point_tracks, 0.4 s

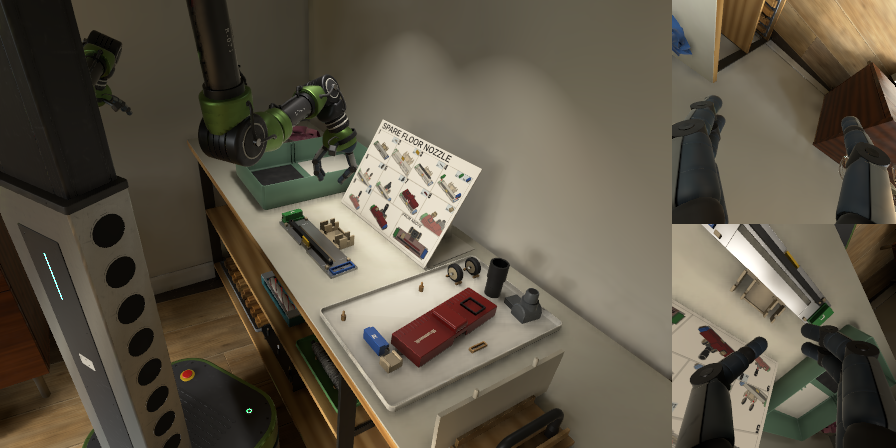R -12 -132 1254, -19 79 58, -97 -25 3, 37, tips 0 -27 145, 12 27 147, -12 27 146. L -678 -297 1335, -15 49 86, -53 69 -49, 126, tips 0 75 145, 12 -74 147, -12 -74 147. Base. Camera 1529, 2 -85 -53
0: (339.2, 136.4, 1.184)
1: (340.5, 178.0, 1.253)
2: (320.8, 172.9, 1.255)
3: (0.000, -0.027, 0.145)
4: (0.012, 0.027, 0.147)
5: (-0.012, 0.027, 0.146)
10: (93.3, 92.5, 1.232)
11: (86.0, 137.3, 1.299)
12: (124.6, 108.6, 1.371)
13: (0.000, 0.075, 0.145)
14: (0.012, -0.074, 0.147)
15: (-0.012, -0.074, 0.147)
base: (0.000, 0.000, 0.000)

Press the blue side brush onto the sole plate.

0: (373.1, 168.5, 1.112)
1: (370.7, 211.9, 1.177)
2: (355.9, 198.8, 1.207)
3: (0.000, -0.029, 0.145)
4: (0.012, 0.028, 0.147)
5: (-0.012, 0.028, 0.147)
10: (93.2, 92.4, 1.232)
11: (85.9, 137.3, 1.299)
12: (124.5, 108.5, 1.370)
